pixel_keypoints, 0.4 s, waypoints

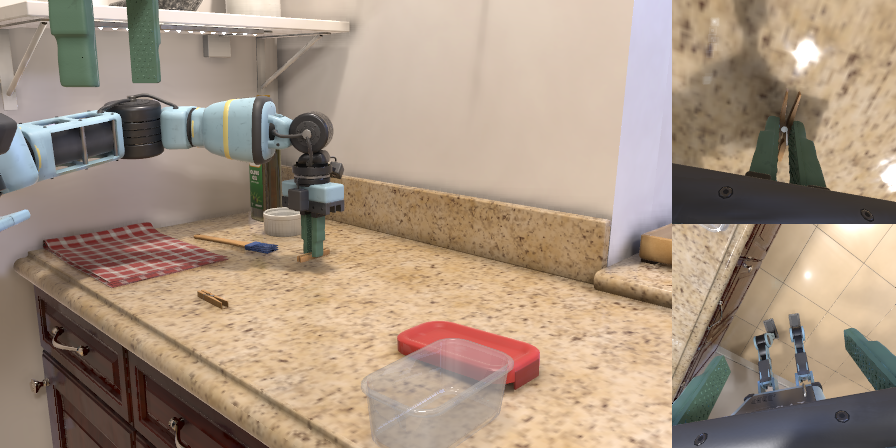R -149 -107 435, 0 97 23, -4 23 -97, 110. L -41 45 1147, 1 98 22, 73 15 -67, 11. Camera 347, 0 -97 -23

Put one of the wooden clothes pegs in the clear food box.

R265078499 L479374442484481447476478442
